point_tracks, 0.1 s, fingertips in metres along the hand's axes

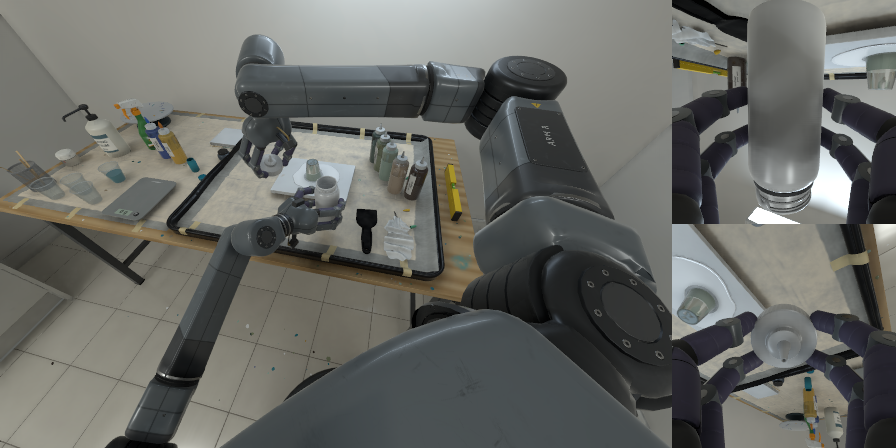R -188 -176 661, -19 43 88, -69 58 -43, 50, tips 22 -35 175, 22 35 175, -22 32 175, -22 -32 175. L -25 -64 703, 56 -35 75, -81 -45 38, 64, tips 22 42 175, 22 -41 175, -22 -39 175, -22 40 175. Camera 1403, 0 -65 -76
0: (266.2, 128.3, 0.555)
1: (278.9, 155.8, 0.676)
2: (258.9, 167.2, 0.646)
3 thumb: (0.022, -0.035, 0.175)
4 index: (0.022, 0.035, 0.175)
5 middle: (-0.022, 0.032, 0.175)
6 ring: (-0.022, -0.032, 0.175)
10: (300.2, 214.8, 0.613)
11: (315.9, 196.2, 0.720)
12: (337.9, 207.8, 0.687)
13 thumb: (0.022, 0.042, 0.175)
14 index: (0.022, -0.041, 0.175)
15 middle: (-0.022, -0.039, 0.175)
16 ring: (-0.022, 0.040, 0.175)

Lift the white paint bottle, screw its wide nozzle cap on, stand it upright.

0: (279.9, 121.3, 0.534)
1: (287.0, 151.2, 0.652)
2: (277.3, 164.5, 0.626)
3 thumb: (0.022, -0.014, 0.169)
4 index: (0.022, 0.004, 0.165)
5 middle: (-0.022, 0.003, 0.165)
6 ring: (-0.022, -0.003, 0.165)
10: (298.9, 212.4, 0.615)
11: (316.5, 195.1, 0.719)
12: (334.6, 204.6, 0.692)
13 thumb: (0.022, 0.022, 0.171)
14 index: (0.022, -0.011, 0.167)
15 middle: (-0.022, -0.010, 0.167)
16 ring: (-0.022, 0.010, 0.167)
